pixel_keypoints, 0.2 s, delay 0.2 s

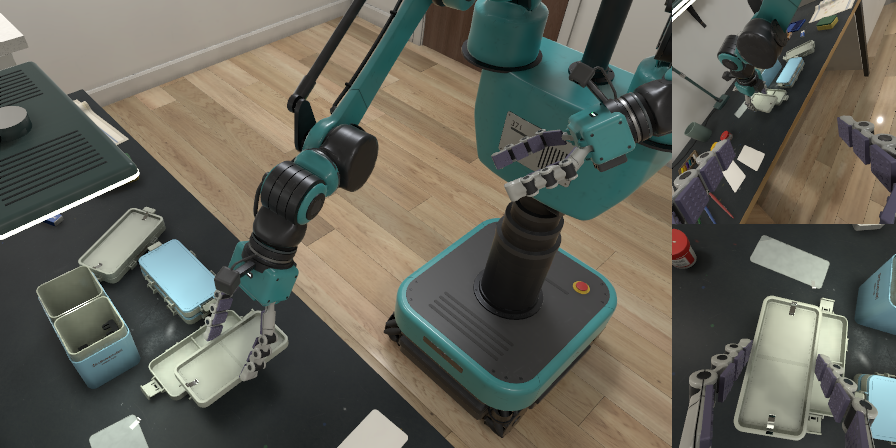R -149 180 795, -37 86 36, -68 -51 52, 77. L 226 -65 761, -87 40 30, 13 -40 91, 116. Camera 757, 0 -71 -70

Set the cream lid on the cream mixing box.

R391565543383692546350639535 L749370500656406500670455500
